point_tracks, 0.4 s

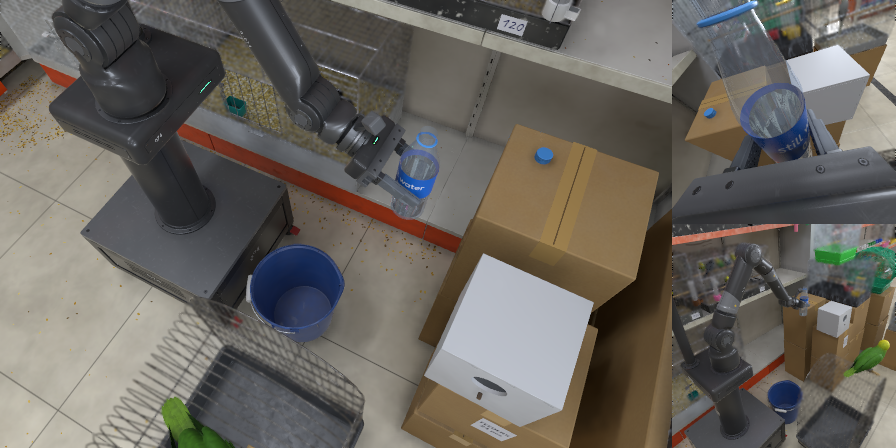R 142 -66 788, 81 58 13, -48 77 -42, 58. Camera 1579, -2 -50 -86
0: (362.4, 141.2, 0.773)
1: (428.2, 167.4, 0.805)
2: (409.5, 200.9, 0.772)

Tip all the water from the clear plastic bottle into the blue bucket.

0: (311.5, 156.6, 0.836)
1: (369.4, 186.8, 0.876)
2: (349.6, 214.6, 0.847)
